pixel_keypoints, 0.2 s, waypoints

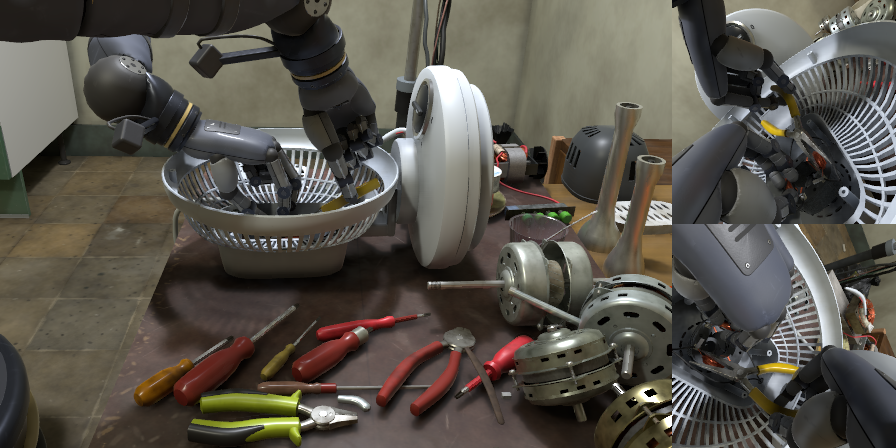R 15 -37 722, 32 94 10, 6 -12 99, 0, tips 15 38 123, 17 57 125, 7 45 63, -10 43 56, -22 42 51. L -79 -10 783, 30 83 46, -95 31 6, 5, tips 14 -38 122, 24 -57 124, 6 -59 124, -10 -41 61, -21 -41 55. Camera 396, 2 -89 -45

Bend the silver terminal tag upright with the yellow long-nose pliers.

R479297501513453498514450504t509531484i506467481m500500501r500500500l501499500 L399364507426499506443492507t501499501i500500500m500503500r500500500l500501500
